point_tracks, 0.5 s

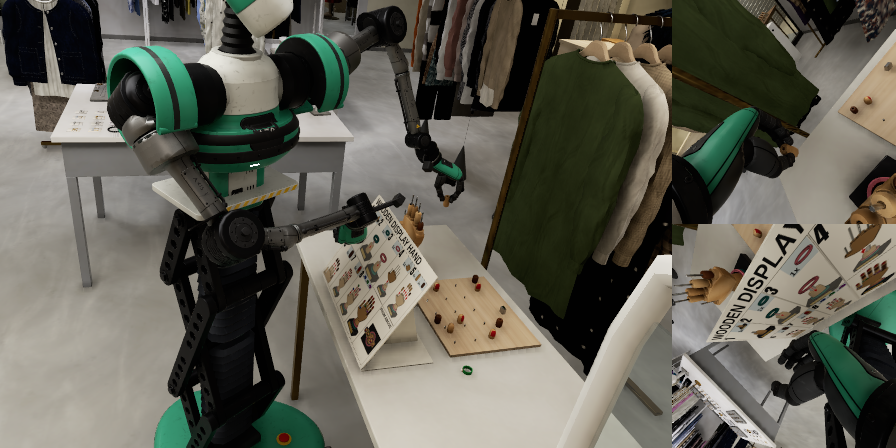R 29 -18 1446, -33 -38 87, 19 87 45, 28, tips 15 25 124, 21 69 125, 4 68 125, -12 69 122, -28 71 109. L 345 -82 1683, 2 78 62, -100 1 2, 11, tips 15 -32 124, 23 -57 125, 7 -59 125, -10 -43 56, -22 -42 51. Base. Camera 937, 10 -87 -48
0: (362.8, 234.1, 1.342)
1: (344.3, 208.2, 1.435)
2: (347.6, 224.0, 1.457)
3: (0.015, 0.025, 0.124)
4: (0.021, 0.069, 0.125)
5: (0.004, 0.068, 0.125)
6: (-0.012, 0.069, 0.122)
7: (-0.028, 0.071, 0.109)
10: (451.0, 163.7, 1.608)
11: (441.5, 196.6, 1.684)
12: (451.5, 196.6, 1.683)
13: (0.015, -0.032, 0.124)
14: (0.023, -0.057, 0.125)
15: (0.007, -0.059, 0.125)
16: (-0.010, -0.043, 0.056)
17: (-0.022, -0.042, 0.051)
base: (0.000, 0.000, 0.000)

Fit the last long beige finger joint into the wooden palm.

0: (362.6, 234.1, 1.342)
1: (344.2, 208.2, 1.435)
2: (347.5, 224.1, 1.457)
10: (415.1, 157.0, 1.628)
11: (407.7, 192.6, 1.689)
12: (414.0, 192.6, 1.691)
13: (0.015, -0.042, 0.121)
14: (0.023, -0.053, 0.123)
15: (0.006, -0.054, 0.122)
16: (-0.010, -0.042, 0.056)
17: (-0.021, -0.042, 0.051)
